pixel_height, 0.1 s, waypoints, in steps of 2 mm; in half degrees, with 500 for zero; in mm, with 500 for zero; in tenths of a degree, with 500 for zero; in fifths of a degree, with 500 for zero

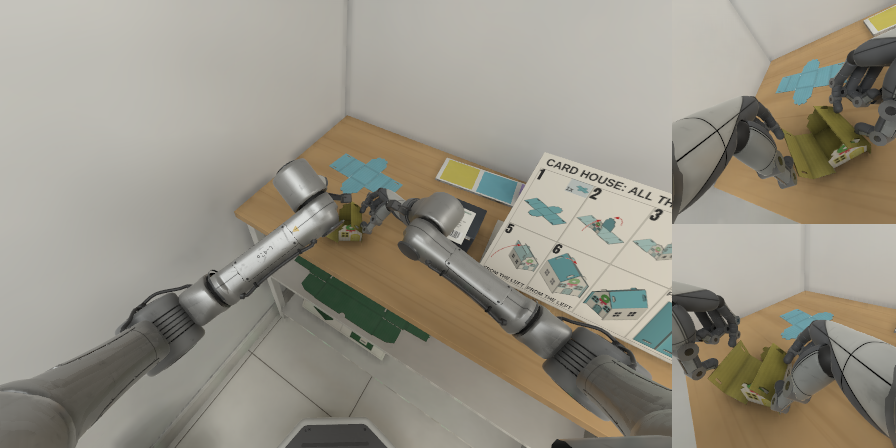R 67 616 509, -64 77 2, 4 0 100, 18, tips 16 27 122, 17 74 124, 7 47 80, -11 44 71. L -38 596 513, 5 100 0, -3 0 -100, 18, tips 16 -27 123, 17 -75 124, 7 -47 80, -11 -43 72. Base. Head -1 51. Camera 1467, 0 78 62, 100 0 0

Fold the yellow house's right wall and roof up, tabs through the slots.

R361217426500500500499t500500501i500500500m500499500r500499500 L334209441500500506499t500500499i500501500m500499500r499500500 B500500500 E502500
